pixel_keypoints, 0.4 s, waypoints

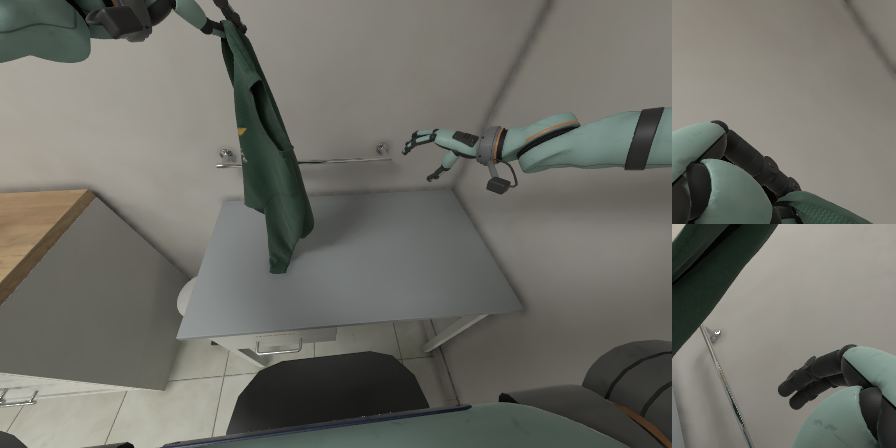R 181 -131 484, -39 30 87, -67 -74 -4, 65, tips 13 0 105, 18 78 105, 4 78 105. L -145 -285 326, 61 5 79, -24 96 12, 0, tips 12 -31 105, 18 -41 105, 3 -38 105. Base. Head -6 49. Camera 881, 0 -64 -77

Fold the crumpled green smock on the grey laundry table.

R632352500596432500568384499t500499500i500500500m500500500 L290109499t505469485i497520489m501509494 B500500500 E501500
